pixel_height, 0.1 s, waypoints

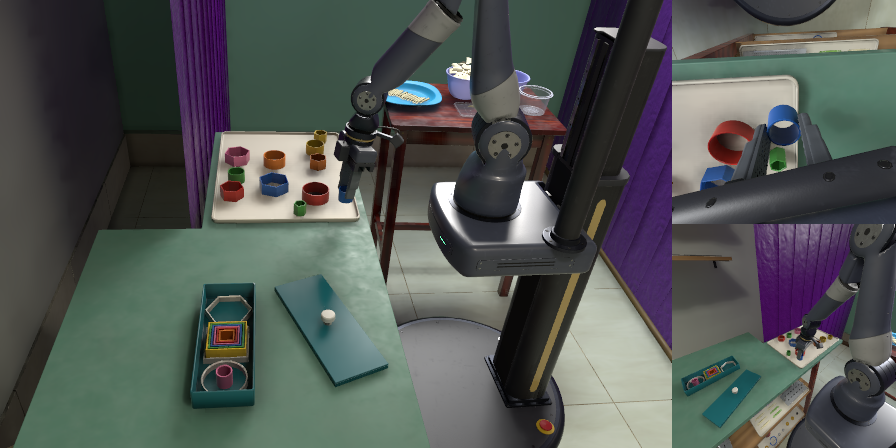R 65 676 1149, -15 99 -5, 35 0 -94, 33. Base. Camera 754, 3 56 83, 100 -6 0

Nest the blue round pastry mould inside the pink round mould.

R331201095501501500491 B500499500
